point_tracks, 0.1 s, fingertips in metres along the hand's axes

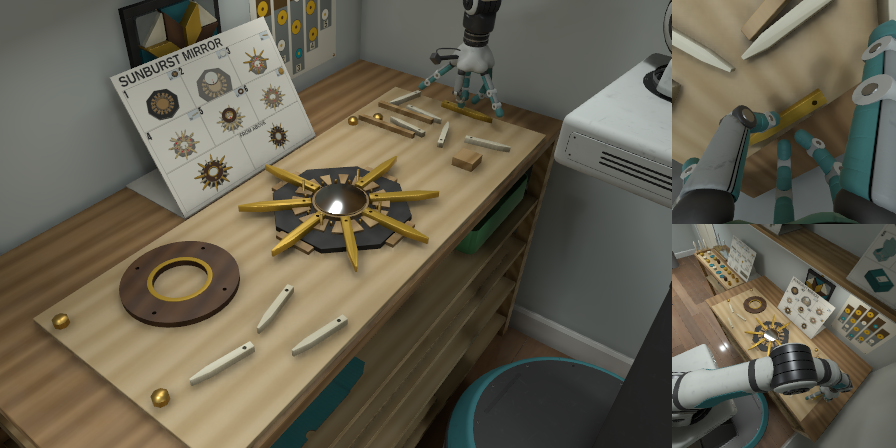R 333 -318 1524, -1 78 62, 65 -46 60, 27, tips 0 -21 147, 113 -36 129, 13 18 146, -13 18 147, -113 -37 129. Base. Camera 743, 1 -78 -62
0: (472.5, 53.4, 1.449)
1: (460.4, 101.6, 1.510)
2: (470.1, 95.3, 1.538)
3 thumb: (0.000, -0.021, 0.147)
4 index: (0.113, -0.036, 0.129)
5 middle: (0.013, 0.018, 0.146)
6 ring: (-0.013, 0.018, 0.147)
7 little: (-0.113, -0.037, 0.129)
base: (0.000, 0.000, 0.000)

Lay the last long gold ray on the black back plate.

0: (471.4, 59.9, 1.458)
1: (459.4, 107.6, 1.519)
2: (469.0, 101.2, 1.547)
3 thumb: (0.000, -0.022, 0.147)
4 index: (0.113, -0.037, 0.129)
